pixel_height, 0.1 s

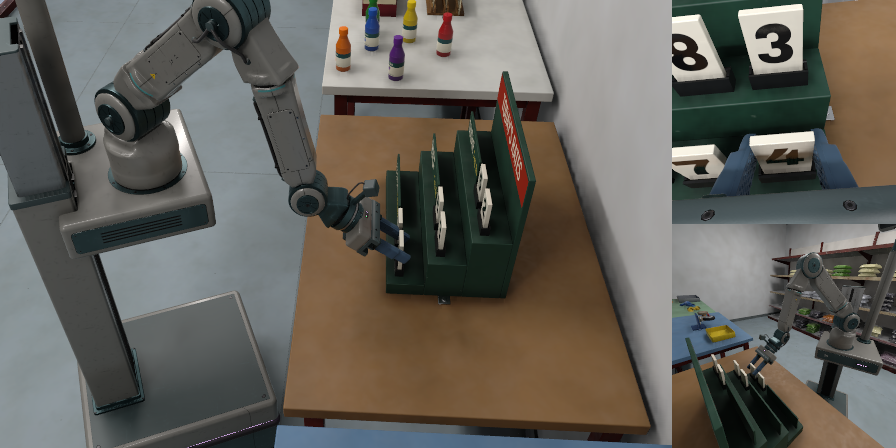R 132 931 942, 81 58 -4, -6 0 -100, 45. Base. Camera 1017, 0 68 73, 100 0 0

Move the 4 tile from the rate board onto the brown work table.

R402239108500500500493
